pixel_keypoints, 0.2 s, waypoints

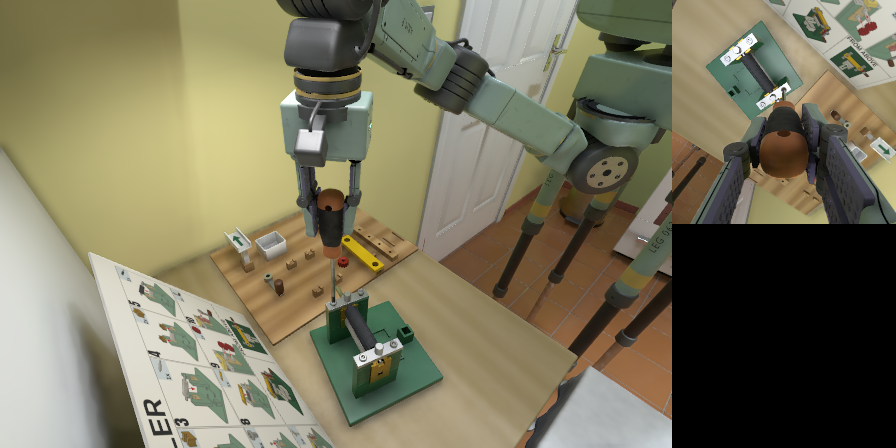R -6 -9 404, 1 79 62, -98 -11 16, 31. Base. Camera 532, -1 -78 -62

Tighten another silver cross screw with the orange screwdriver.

R492350501502486516487490485 B500500500
